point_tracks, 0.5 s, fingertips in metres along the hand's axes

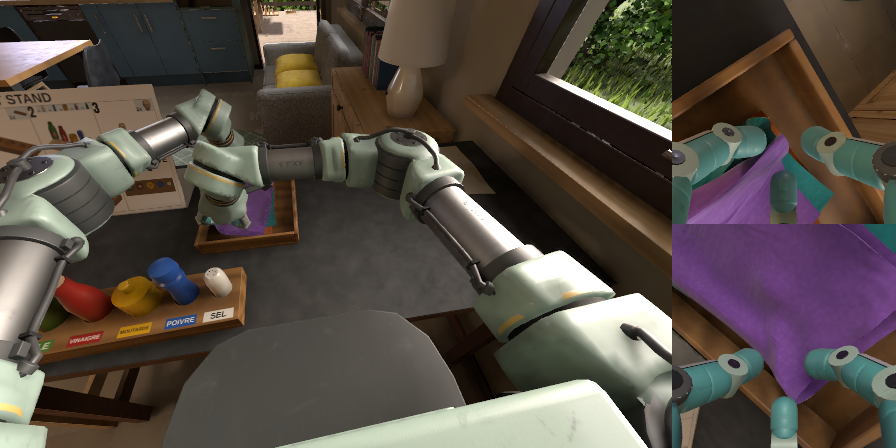R -259 -19 579, -36 26 89, 1 96 -28, 30, tips 0 -23 147, 20 12 147, -20 12 147. L -297 -182 727, -17 16 97, -9 -99 15, 26, tips 0 21 147, 18 -11 147, -18 -11 147. Base. Head -10 48. Camera 478, 0 -66 -75
0: (222.6, 196.9, 0.471)
1: (226.3, 205.0, 0.586)
2: (223.8, 225.3, 0.572)
3 thumb: (0.000, -0.023, 0.147)
4 index: (0.020, 0.012, 0.147)
5 middle: (-0.020, 0.012, 0.147)
10: (223.7, 142.1, 0.610)
11: (234.5, 154.1, 0.730)
12: (234.9, 169.0, 0.723)
13 thumb: (0.000, 0.021, 0.147)
14 index: (0.018, -0.011, 0.147)
15 middle: (-0.018, -0.011, 0.147)
base: (0.000, 0.000, 0.000)
head: (-0.174, 0.839)

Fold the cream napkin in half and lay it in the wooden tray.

0: (220.1, 187.8, 0.454)
1: (224.4, 197.9, 0.569)
2: (221.8, 218.7, 0.555)
10: (220.5, 134.6, 0.594)
11: (232.1, 148.1, 0.714)
12: (232.5, 163.3, 0.707)
14 index: (0.019, -0.011, 0.147)
15 middle: (-0.019, -0.011, 0.146)
head: (-0.176, 0.839)
